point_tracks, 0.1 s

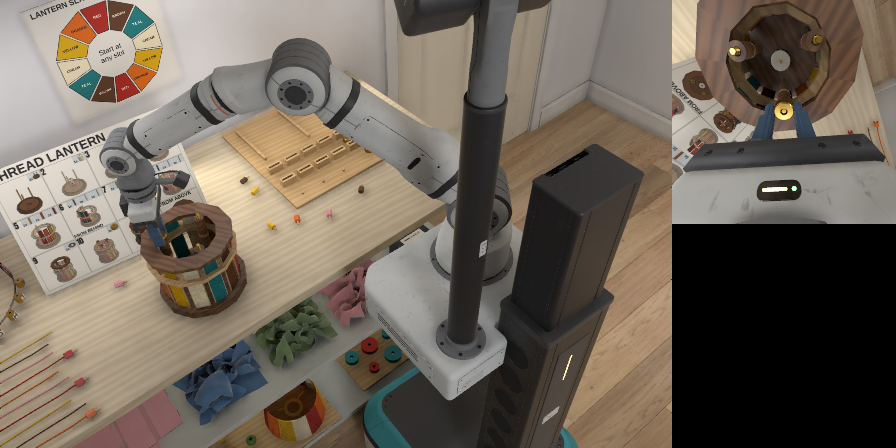R -367 22 1292, 8 69 72, 14 71 -69, 26. Base. Camera 1092, -9 -69 -72
0: (140.4, 192.0, 1.205)
1: (158.7, 225.8, 1.308)
2: (157.5, 241.9, 1.276)
base: (0.000, 0.000, 0.000)

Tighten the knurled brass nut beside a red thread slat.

0: (140.3, 192.1, 1.205)
1: (158.7, 227.0, 1.306)
2: (157.5, 241.0, 1.278)
